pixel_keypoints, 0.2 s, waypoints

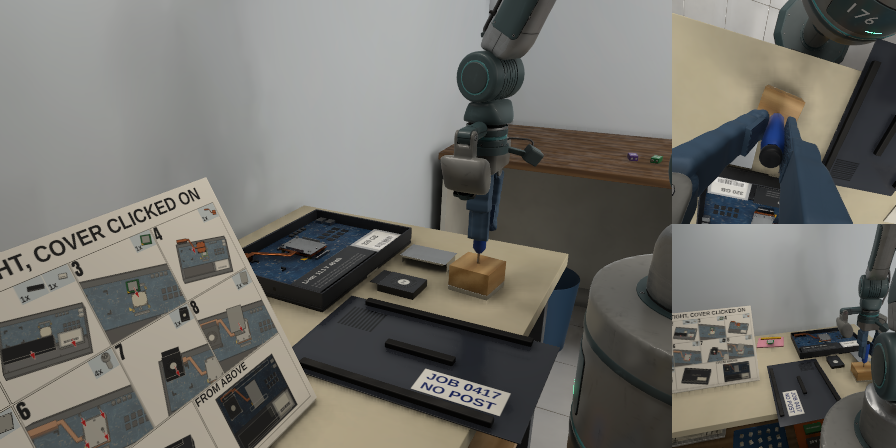R 233 12 1002, 1 94 34, -52 30 -80, 20. Base. Camera 471, -1 -94 -35

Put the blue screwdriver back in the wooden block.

R646403499647501507635519491
